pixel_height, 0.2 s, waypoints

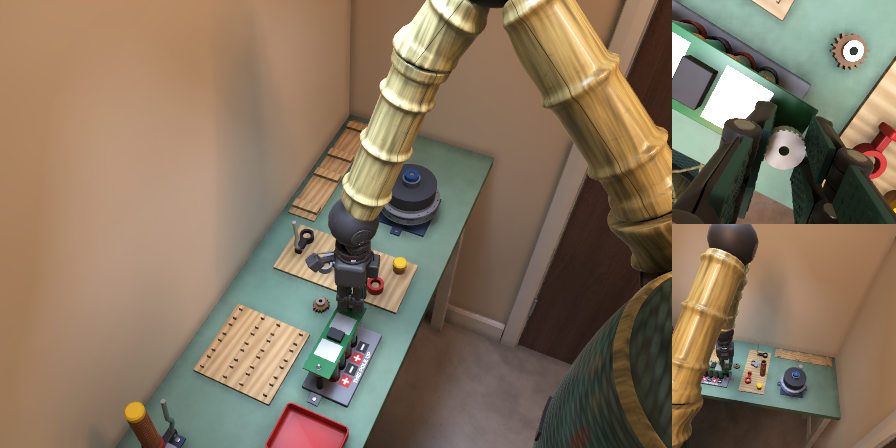R 27 1070 723, 0 100 -1, 19 0 98, 23. Base. Camera 1195, 0 76 65, 100 0 0

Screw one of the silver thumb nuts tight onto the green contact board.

R350298120500500500490 B500500500
